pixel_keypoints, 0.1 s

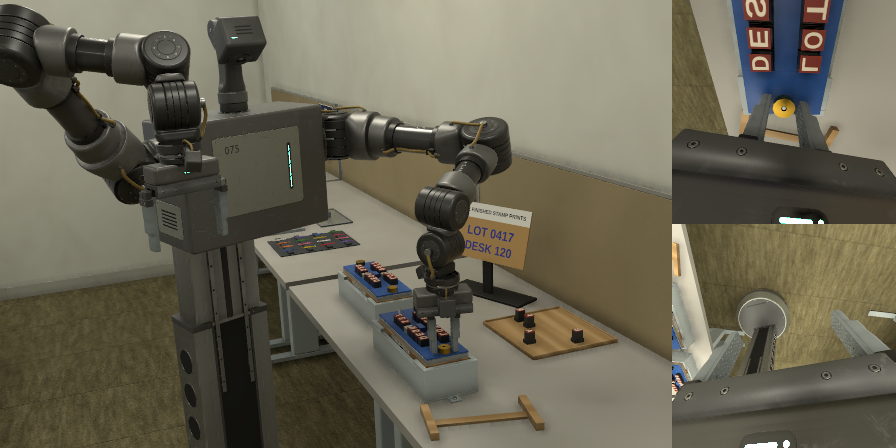R -236 18 1244, 6 96 26, -79 21 -58, 110. L 217 244 1556, 7 96 26, 99 -9 8, 32. Base. Camera 750, -6 -96 -26

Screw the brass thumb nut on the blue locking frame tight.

R345406500 L604595500615677499598680500 B500500500
